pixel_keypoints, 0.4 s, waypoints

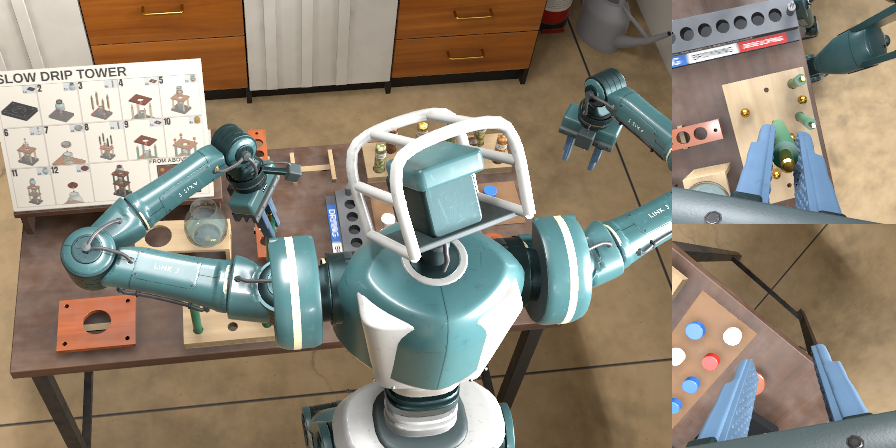R 504 -135 1952, -3 59 81, 88 40 -26, 44. L -121 3 1744, 25 65 72, -32 75 -57, 16. Base. Camera 1708, 3 -59 -81

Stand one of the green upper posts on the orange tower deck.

R755343500726393500755410500 L482377534496449535499437529
